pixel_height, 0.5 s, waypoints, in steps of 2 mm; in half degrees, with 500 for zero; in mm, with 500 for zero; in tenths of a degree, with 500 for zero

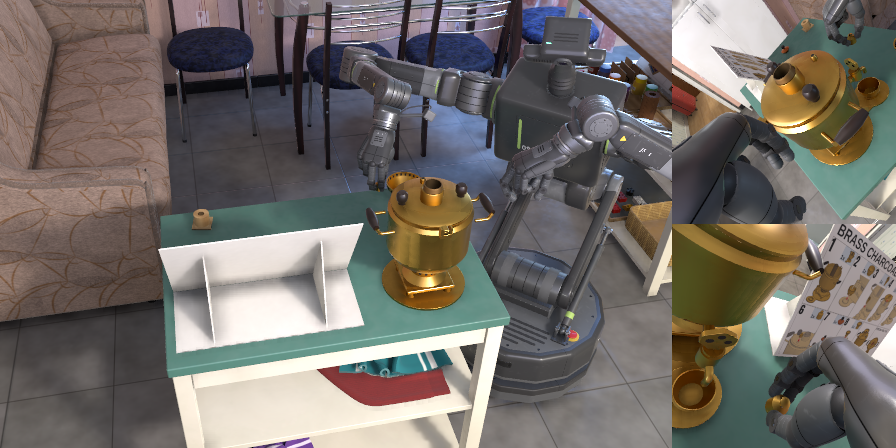R 112 1098 1505, 0 100 0, -39 0 -92, 12, tips 15 31 124, 24 57 126, 6 59 125, -10 41 57, -22 41 52. L 400 945 1260, 1 100 -1, 100 -1 -6, 36, tips 15 -21 125, 24 -72 126, 7 -72 125, -10 -41 66, -22 -39 60. Base. Camera 1975, 0 63 77, 100 0 0

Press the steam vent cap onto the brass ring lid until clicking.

R398157494500512500489t502516495i498491497m500494497r500501499l500500500 L525192516500500500499t500500500i500499500m500500500r500500499l500501499 B500500500
